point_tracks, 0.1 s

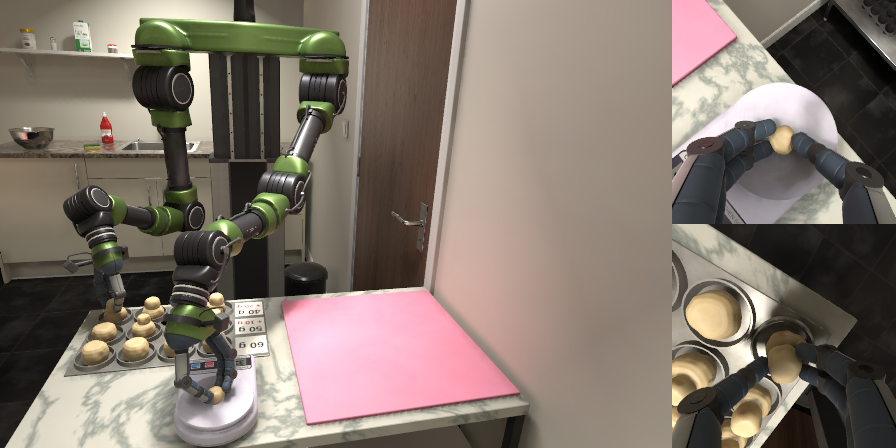R -527 186 998, -4 95 32, -74 -24 63, 24, tips 0 -21 145, 12 19 147, -12 20 146. L -206 277 710, 30 95 9, -54 25 -81, 15, tips 0 16 145, 12 -16 146, -12 -17 146. Base. Camera 563, 4 -95 -32
0: (105.6, 254.7, 0.959)
1: (116.3, 304.8, 0.984)
2: (108.7, 298.2, 1.011)
3: (0.000, -0.021, 0.145)
4: (0.012, 0.019, 0.147)
5: (-0.012, 0.020, 0.146)
10: (188.9, 321.5, 0.699)
11: (204.5, 393.6, 0.695)
12: (220.8, 381.8, 0.724)
13: (0.000, 0.016, 0.145)
14: (0.012, -0.016, 0.146)
15: (-0.012, -0.017, 0.146)
base: (0.000, 0.000, 0.000)

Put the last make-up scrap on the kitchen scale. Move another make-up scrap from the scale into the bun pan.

0: (105.3, 253.9, 0.958)
1: (118.0, 305.7, 0.977)
2: (106.8, 296.0, 1.017)
3: (0.000, -0.035, 0.146)
4: (0.012, 0.034, 0.148)
5: (-0.012, 0.034, 0.147)
10: (188.6, 320.7, 0.698)
11: (196.0, 398.9, 0.681)
12: (227.8, 375.8, 0.736)
13: (0.000, 0.039, 0.146)
14: (0.012, -0.039, 0.147)
15: (-0.012, -0.039, 0.147)
